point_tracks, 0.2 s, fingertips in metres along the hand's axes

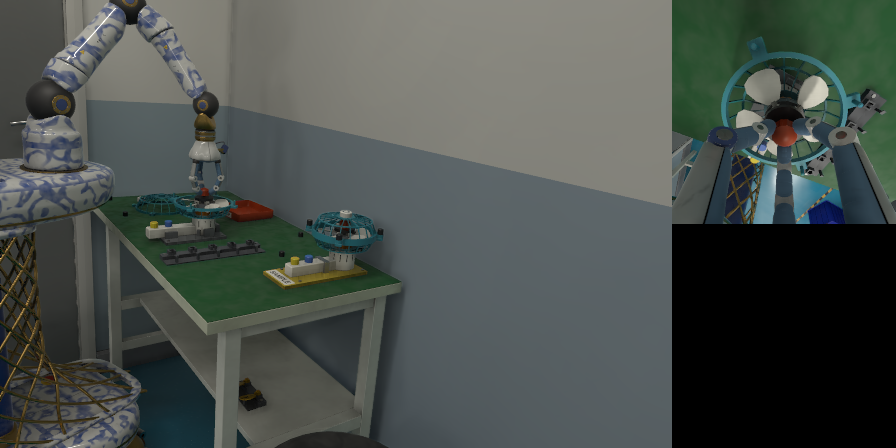R -398 -104 1588, -9 96 27, 54 28 -80, 23, tips 0 -19 146, 17 10 146, -17 10 146. Base. Camera 509, 9 -96 -27
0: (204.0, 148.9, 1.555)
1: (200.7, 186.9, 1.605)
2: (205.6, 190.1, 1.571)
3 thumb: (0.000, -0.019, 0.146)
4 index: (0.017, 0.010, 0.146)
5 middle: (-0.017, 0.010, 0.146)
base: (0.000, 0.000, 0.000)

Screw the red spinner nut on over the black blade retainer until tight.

0: (203.8, 149.2, 1.555)
1: (203.7, 187.8, 1.601)
2: (202.5, 189.8, 1.574)
3 thumb: (0.000, -0.003, 0.138)
4 index: (-0.004, -0.001, 0.134)
5 middle: (0.004, -0.002, 0.134)
